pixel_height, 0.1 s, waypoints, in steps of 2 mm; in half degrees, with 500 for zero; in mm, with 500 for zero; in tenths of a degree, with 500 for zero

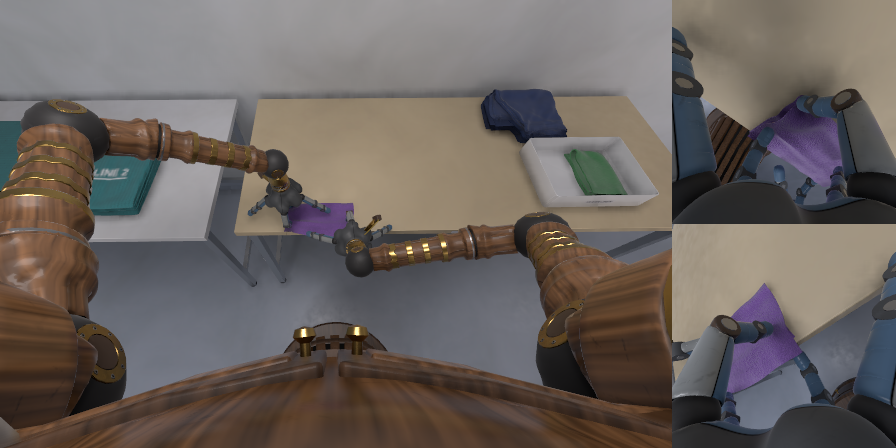R 48 891 446, -6 71 70, 7 70 -71, 49, tips 0 -35 179, 146 0 157, 0 34 179, -146 0 158. L -174 882 508, 0 100 0, -4 0 100, 55, tips 0 38 179, 143 0 161, 0 -36 178, -143 0 160. Base. Camera 1702, 0 89 47, 100 0 0

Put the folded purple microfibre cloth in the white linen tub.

R348228406499500500501t500500500i501500500m500500500r500500500 L289212411499500500515t500508500i503500498m500490500r497500498 B500500500
